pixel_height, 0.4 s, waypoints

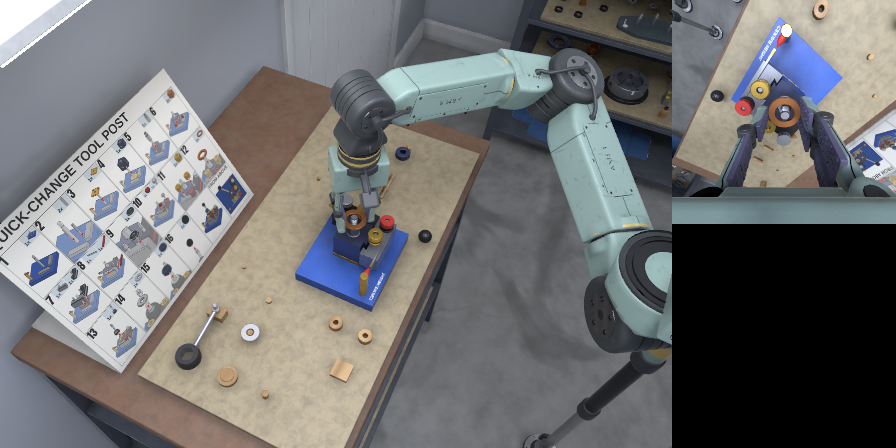R 42 766 590, 0 100 1, -98 0 -20, 39. Base. Camera 906, 1 80 60, 100 -1 0

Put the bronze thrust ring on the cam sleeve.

R353221118499502500490 B500500500
